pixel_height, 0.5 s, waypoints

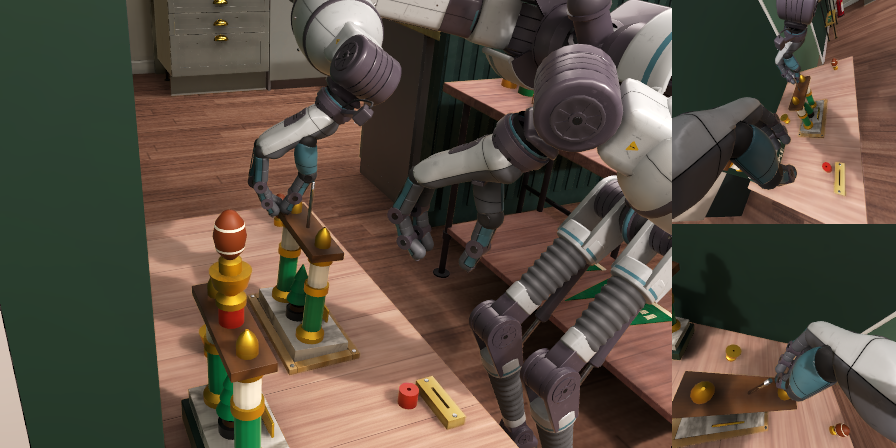R -57 484 979, 0 100 0, -100 0 3, 0, tips 27 55 150, 33 74 154, 9 71 152. L 158 404 712, 0 100 0, 86 0 -51, 39, tips 22 -28 153, 33 -87 154, 9 -88 154. Base. Camera 698, 3 47 88, 100 -6 0

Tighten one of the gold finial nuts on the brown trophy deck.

R278201219500499500524t490476505i501501500m500506503 L444248295501499500499t500500500i500499500m500500500 B500500500
